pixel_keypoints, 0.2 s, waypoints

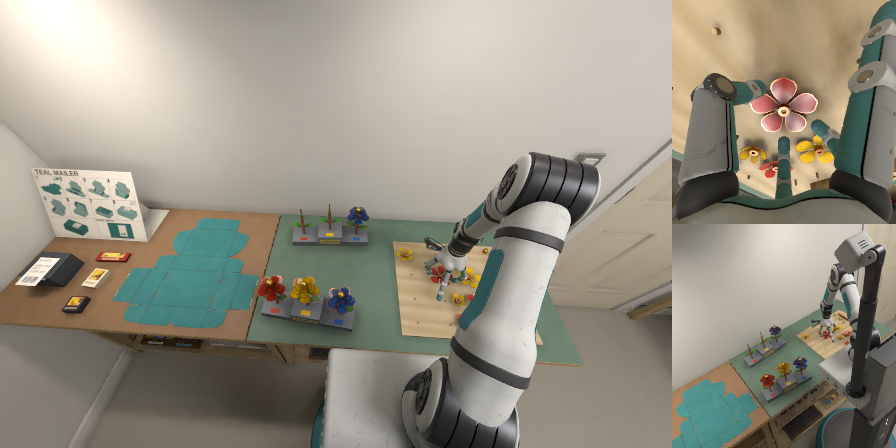R 406 186 963, 0 64 77, 100 5 -4, 75, tips 0 -46 147, 111 -36 131, 27 37 146, -27 37 146, -111 -36 131. Base. Camera 895, 0 -64 -76

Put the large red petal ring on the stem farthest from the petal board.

R615548510590572509617574509t500500500i503499497m500500500r499500500l497499497
